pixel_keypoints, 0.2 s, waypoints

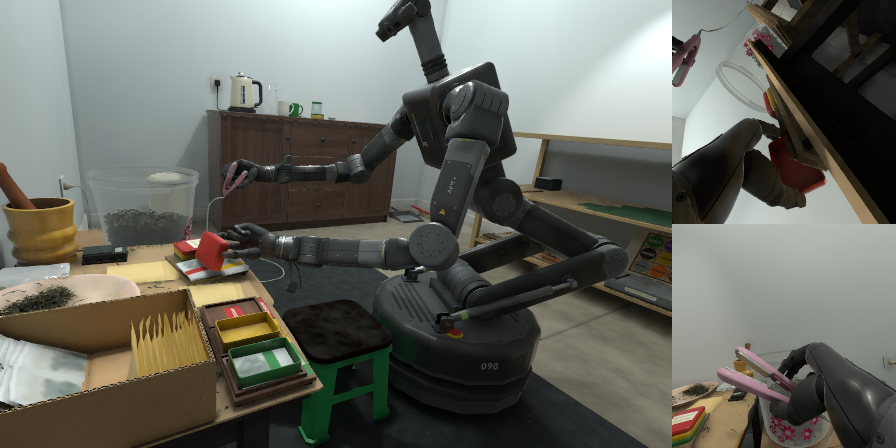R -343 -144 1190, -39 61 -69, -74 -66 -16, 36, tips 13 19 125, 23 71 125, 6 70 125, -10 41 61, -22 40 55. L -276 56 843, -73 0 -68, 66 27 -70, 88, tips 15 2 125, 24 -102 126, 6 -101 126, -10 -42 56, -22 -41 51. Base. Camera 379, 8 -96 -28

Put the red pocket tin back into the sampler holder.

R416407500401440499392427501t501505499i501499500m500498500r500500500l500500500 L424527491388543498371524486t501479501i499511502m500511500r500500500l501501500 B500500500
